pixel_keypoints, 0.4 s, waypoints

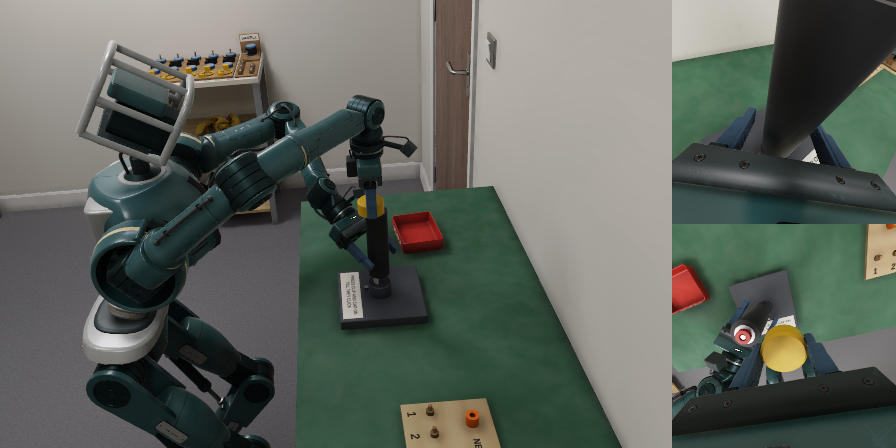R 74 -40 1413, 8 85 52, 2 52 -85, 55. L 104 75 1555, 66 71 -27, -69 42 -59, 76. Base. Camera 1015, -8 -85 -52

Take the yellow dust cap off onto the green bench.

R528454477530517475531543480 L509488499 B500500500
